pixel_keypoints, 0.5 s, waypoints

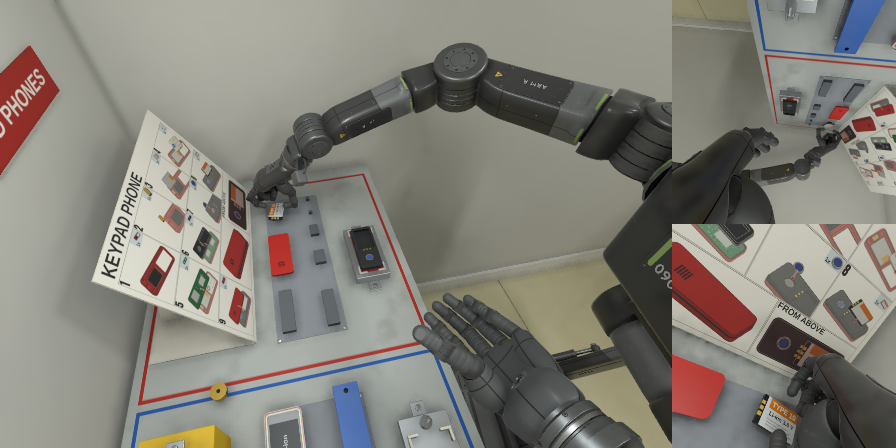R -148 -38 835, 2 67 74, -100 -1 4, 23, tips 17 20 106, 16 73 107, 7 43 74, -10 40 66, -21 39 59. L 97 104 367, -73 -60 34, -33 -13 -93, 96, tips 15 25 116, 21 -117 117, 4 -119 118, -13 -119 114, -27 -113 96. Base. Camera 1470, -3 -67 -74

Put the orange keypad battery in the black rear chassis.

R431426515448482514433481514t500500500i500500500m500500500r500500499l499500499 L691773500t499501500m500500500r500501500l499497497 B500500500
